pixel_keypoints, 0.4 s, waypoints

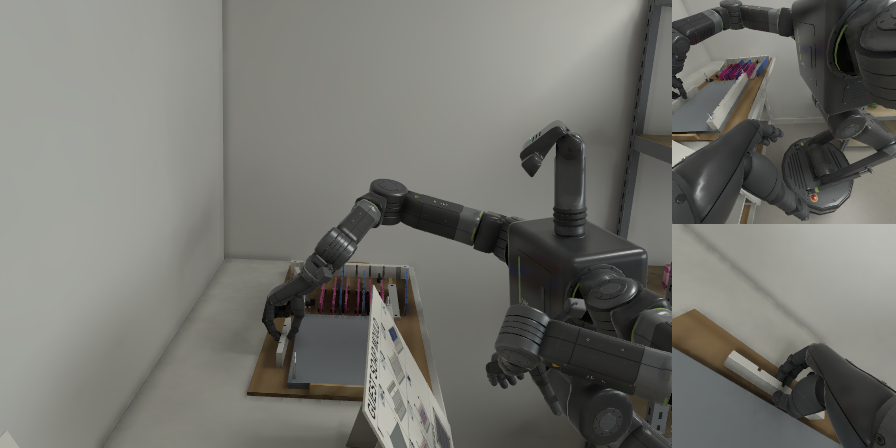R -113 239 1490, -4 97 25, -100 -4 2, 13, tips 15 34 125, 24 61 126, 6 62 125, -10 40 66, -22 39 59. L 342 287 1174, 45 81 38, 31 25 -92, 96, tips 15 12 123, 21 -106 124, 4 -106 125, -13 -107 122, -28 -104 102. Base. Camera 659, 4 -97 -25

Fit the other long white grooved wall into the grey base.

R449584500452662500443661500t500506498i500495500m500496499r500501499l501500499 L674670500717773500678725500 B500500500
